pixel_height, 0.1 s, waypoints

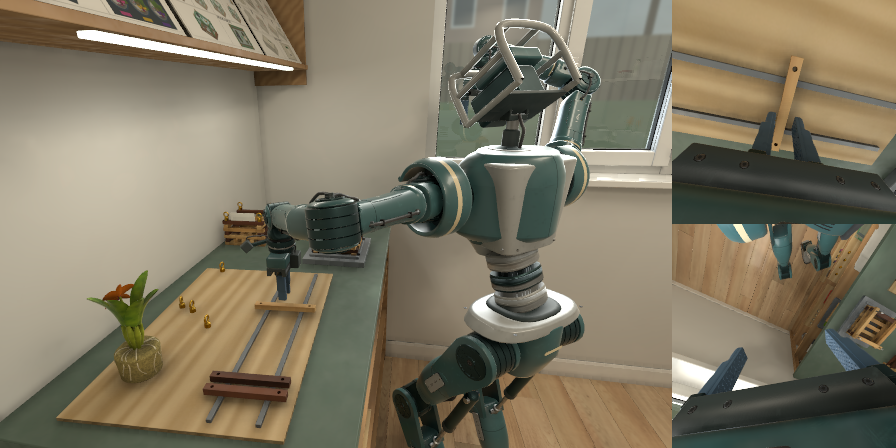R 448 93 1218, 0 100 0, -89 0 -46, 110. L -141 483 838, 0 100 0, 13 0 99, 24. Base. Camera 550, -1 34 94, 100 2 0

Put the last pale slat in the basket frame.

R477119457 L284293062500500500499 B499500500
